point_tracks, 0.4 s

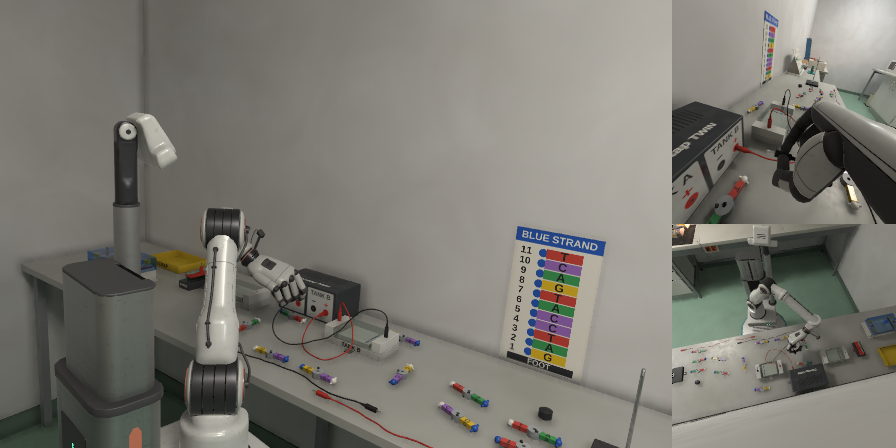R -134 251 1710, 33 83 45, 80 1 -60, 0, tips 25 52 154, 26 78 156, 9 64 89, -14 61 80, -31 59 72. Base. Camera 720, 7 -98 -21
0: (279.9, 271.1, 1.655)
1: (291.7, 299.7, 1.716)
2: (296.3, 300.2, 1.704)
3: (0.025, 0.052, 0.154)
4: (0.026, 0.078, 0.156)
5: (0.009, 0.064, 0.089)
6: (-0.014, 0.061, 0.080)
7: (-0.031, 0.059, 0.072)
base: (0.000, 0.000, 0.000)

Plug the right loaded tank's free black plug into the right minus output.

0: (280.1, 281.4, 1.700)
1: (291.7, 309.1, 1.759)
2: (296.3, 309.6, 1.747)
3: (0.026, 0.064, 0.149)
4: (0.028, 0.068, 0.150)
6: (-0.014, 0.062, 0.079)
7: (-0.030, 0.059, 0.073)
